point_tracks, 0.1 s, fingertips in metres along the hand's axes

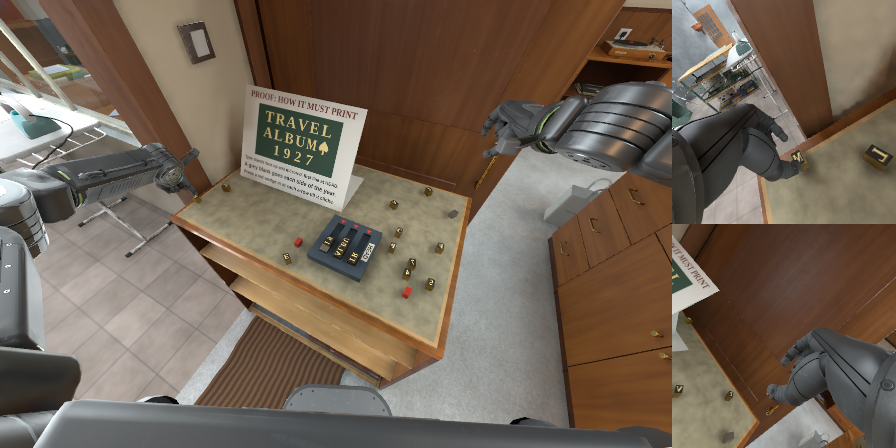R 289 -157 429, 2 21 98, 4 -98 21, 19, tips 12 17 104, 12 61 105, 6 36 63, -9 34 55, -18 32 50. L -465 -109 711, 12 45 89, 88 36 -30, 19, tips 13 -18 104, 13 -61 105, 5 -36 62, -8 -33 55, -18 -32 50. Base. Camera 539, 0 -65 -76
0: (540.6, 91.8, 0.311)
1: (486.8, 150.0, 0.425)
2: (484.8, 131.7, 0.433)
3 thumb: (0.012, 0.017, 0.104)
4 index: (0.012, 0.061, 0.105)
5 middle: (0.006, 0.036, 0.063)
6 ring: (-0.009, 0.034, 0.055)
7 little: (-0.018, 0.032, 0.050)
10: (157.4, 162.8, 0.604)
11: (192.8, 190.6, 0.705)
12: (184.5, 186.7, 0.717)
13 thumb: (0.013, -0.018, 0.104)
14 index: (0.013, -0.061, 0.105)
15 middle: (0.005, -0.036, 0.062)
16 ring: (-0.008, -0.033, 0.055)
17 little: (-0.018, -0.032, 0.050)
base: (0.000, 0.000, 0.000)

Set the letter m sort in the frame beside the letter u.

0: (540.7, 91.8, 0.311)
1: (486.8, 150.0, 0.425)
2: (484.8, 131.7, 0.433)
7 little: (-0.018, 0.033, 0.050)
10: (160.2, 166.1, 0.613)
11: (194.8, 193.1, 0.713)
12: (186.4, 189.3, 0.725)
13 thumb: (0.013, -0.017, 0.104)
15 middle: (0.005, -0.037, 0.062)
16 ring: (-0.008, -0.034, 0.055)
17 little: (-0.018, -0.033, 0.049)
